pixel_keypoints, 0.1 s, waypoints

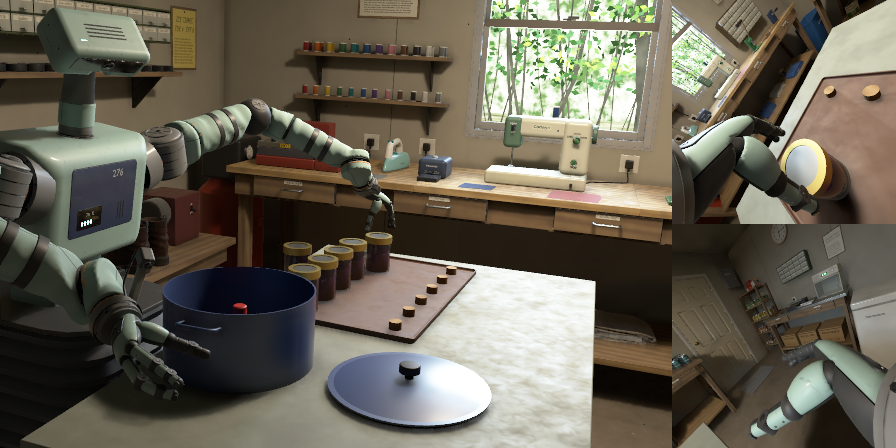R -174 170 840, 91 41 -7, -17 21 -96, 81, tips 13 -10 103, 20 86 105, 5 88 105. L 119 8 1946, -4 97 23, -70 13 -70, 81, tips 13 10 103, 20 -88 105, 6 -89 105. Base. Camera 571, 5 -97 -23

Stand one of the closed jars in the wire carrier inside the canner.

R262651499367689500336742500t500499500i500502500m500500500 L545438500t500499500i501500500m500501500 B500500500
